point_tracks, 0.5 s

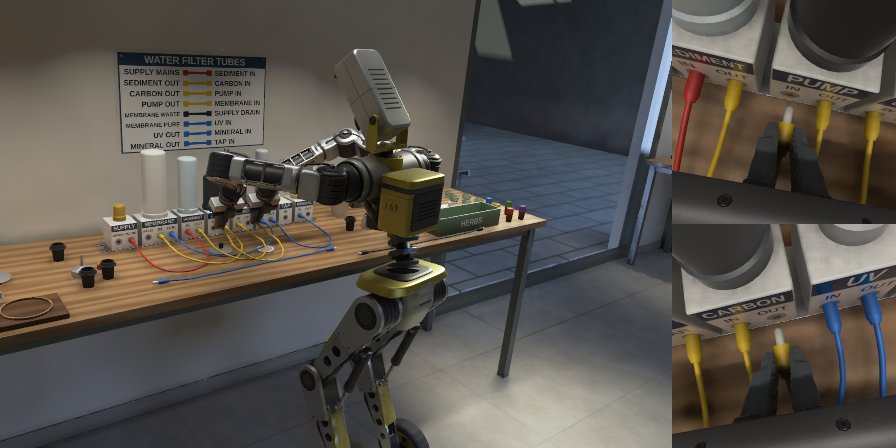R -291 -15 2125, -35 67 65, 81 -13 58, 13. L -403 2 2047, -35 68 65, 81 -13 58, 13. Base. Camera 727, 7 -95 -31
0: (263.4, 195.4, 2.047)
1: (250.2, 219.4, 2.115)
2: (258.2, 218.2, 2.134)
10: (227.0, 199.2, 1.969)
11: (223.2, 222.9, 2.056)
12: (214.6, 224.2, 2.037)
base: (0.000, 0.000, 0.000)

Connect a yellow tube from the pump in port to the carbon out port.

0: (261.8, 199.7, 2.061)
1: (250.1, 223.2, 2.133)
2: (255.1, 222.4, 2.144)
10: (225.4, 203.6, 1.983)
11: (220.0, 227.2, 2.066)
12: (214.8, 228.0, 2.055)
